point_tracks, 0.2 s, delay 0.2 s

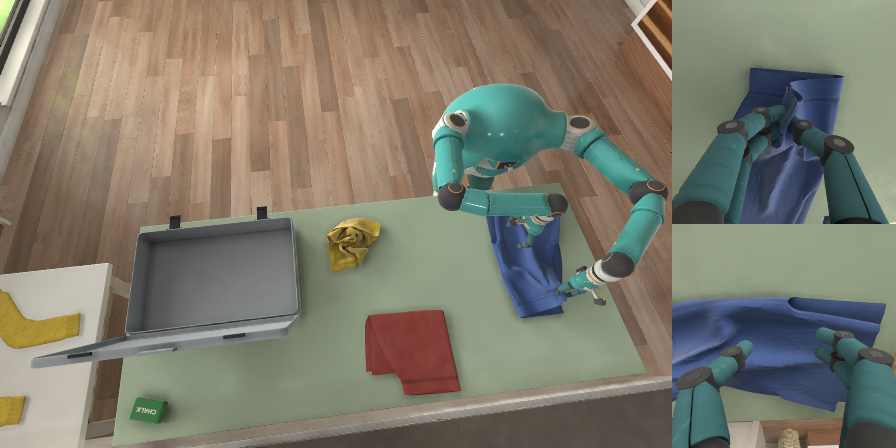R 669 39 1246, 0 41 91, -12 -90 41, 69, tips 0 -44 146, 12 43 147, -12 42 147. L 782 237 1167, -12 51 85, -98 7 -17, 0, tips 0 8 146, 12 -6 147, -12 -4 147. Base. Camera 1269, 0 -42 -91
0: (533.4, 219.8, 1.137)
1: (520.3, 244.8, 1.228)
2: (512.0, 222.7, 1.265)
3: (0.000, -0.044, 0.146)
4: (0.012, 0.043, 0.147)
5: (-0.012, 0.042, 0.147)
10: (587.2, 278.9, 1.065)
11: (558.6, 292.0, 1.165)
12: (563.6, 291.4, 1.169)
13: (0.000, 0.008, 0.146)
14: (0.012, -0.006, 0.147)
15: (-0.012, -0.004, 0.147)
base: (0.000, 0.000, 0.000)

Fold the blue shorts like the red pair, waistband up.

0: (533.3, 219.7, 1.137)
1: (520.2, 244.8, 1.228)
2: (511.9, 222.5, 1.265)
5: (-0.012, 0.043, 0.147)
10: (587.2, 278.7, 1.064)
11: (558.6, 291.8, 1.165)
12: (563.6, 291.2, 1.168)
13: (0.000, -0.022, 0.127)
14: (0.012, 0.017, 0.134)
15: (-0.012, 0.019, 0.133)
base: (0.000, 0.018, 0.000)
